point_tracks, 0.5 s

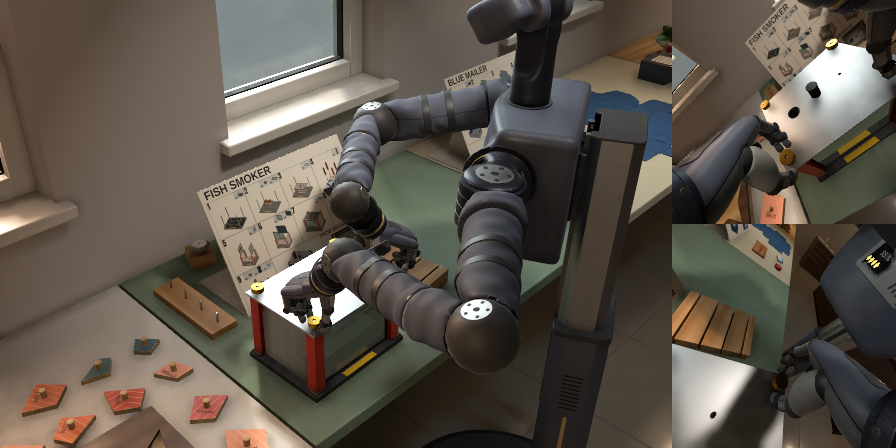R 112 91 1512, 2 85 53, 88 -27 40, 33, tips 15 23 125, 24 70 126, 6 71 125, -10 40 66, -21 39 60. L -40 177 1379, 2 85 53, 65 39 -65, 32, tips 15 -23 124, 24 -70 125, 7 -71 125, -10 -40 66, -21 -39 60. Base. Camera 1062, -1 -85 -53
0: (392.0, 217.3, 1.449)
1: (379.5, 272.1, 1.502)
2: (401.7, 264.5, 1.523)
3: (0.015, 0.023, 0.125)
4: (0.024, 0.070, 0.126)
5: (0.006, 0.071, 0.125)
6: (-0.010, 0.040, 0.066)
7: (-0.021, 0.039, 0.060)
10: (311.0, 266.1, 1.316)
11: (322.4, 326.6, 1.362)
12: (304.3, 313.0, 1.396)
13: (0.015, -0.023, 0.124)
14: (0.024, -0.070, 0.125)
15: (0.007, -0.071, 0.125)
16: (-0.010, -0.040, 0.066)
17: (-0.021, -0.039, 0.060)
base: (0.000, 0.000, 0.000)

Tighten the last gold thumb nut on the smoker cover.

0: (392.2, 217.3, 1.450)
1: (381.4, 272.3, 1.502)
2: (400.0, 264.4, 1.524)
3: (0.015, 0.028, 0.125)
4: (0.024, 0.065, 0.126)
5: (0.006, 0.068, 0.125)
6: (-0.010, 0.040, 0.065)
10: (311.2, 265.6, 1.316)
11: (322.1, 325.5, 1.364)
12: (305.0, 313.1, 1.395)
13: (0.015, -0.026, 0.124)
14: (0.024, -0.067, 0.125)
15: (0.007, -0.068, 0.125)
16: (-0.009, -0.040, 0.066)
